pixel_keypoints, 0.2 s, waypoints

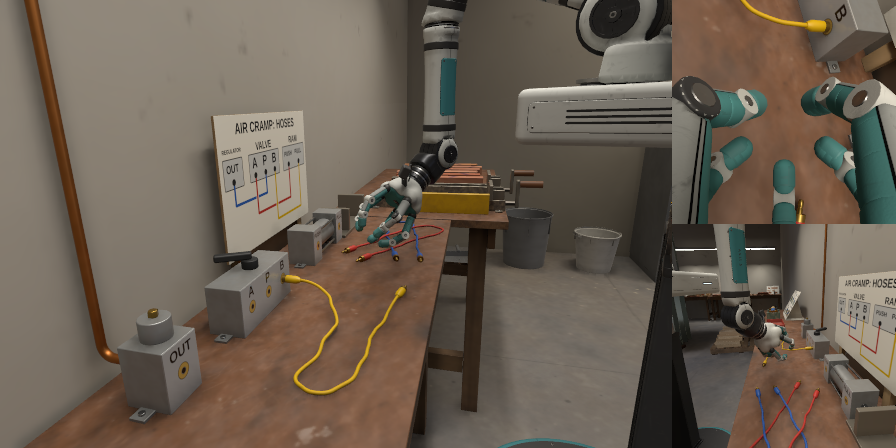R 80 17 947, -64 73 -23, -34 1 94, 49, tips 0 -33 146, 32 -11 147, 19 26 147, -19 26 146, -31 -10 147. Base. Camera 380, -4 -96 -27

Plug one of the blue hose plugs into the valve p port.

R571447529554505519535506519t500500500i500500500m500500500r500500500l501500500 B500500500
